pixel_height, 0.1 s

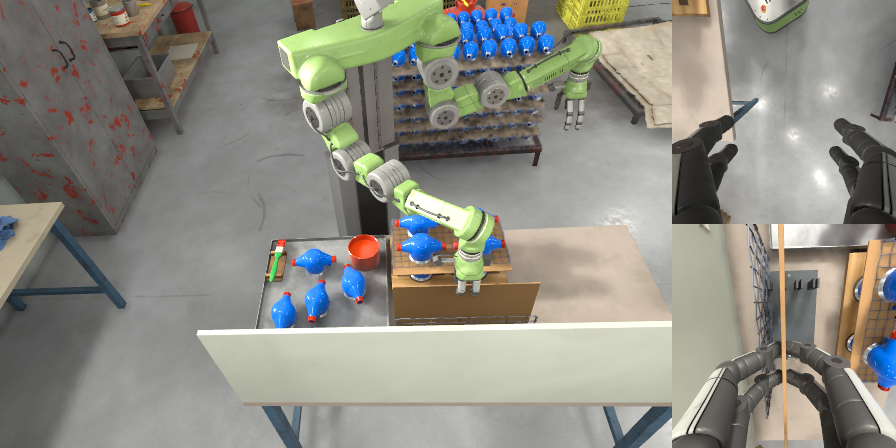R 223 1083 735, 0 100 -1, 5 1 100, 0, tips 18 -6 146, 18 7 146, -18 7 145, -18 -6 145. L 708 1053 1421, 0 100 -1, 5 1 100, 111, tips 18 64 147, 18 -64 146, -18 -64 147, -18 64 147. Base. Camera 1396, -9 73 68, 99 12 0

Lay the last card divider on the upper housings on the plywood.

R465278341493500501500t500532477i500455462m500458466r500542466 L566115343500500500501t500500500i500500500m500500500r500500500 B500500500
